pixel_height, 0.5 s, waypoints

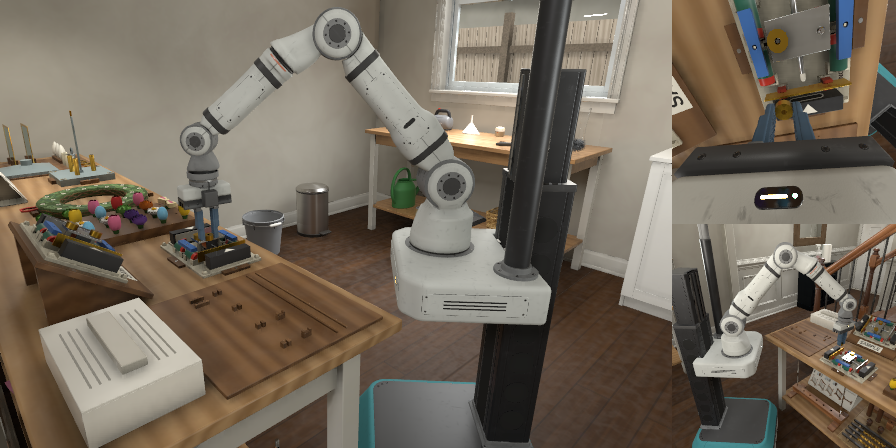R -302 379 1007, 0 100 -1, 82 0 57, 21. Base. Camera 459, 0 33 94, 100 0 0

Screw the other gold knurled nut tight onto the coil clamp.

R214222075501433500479 B501500500
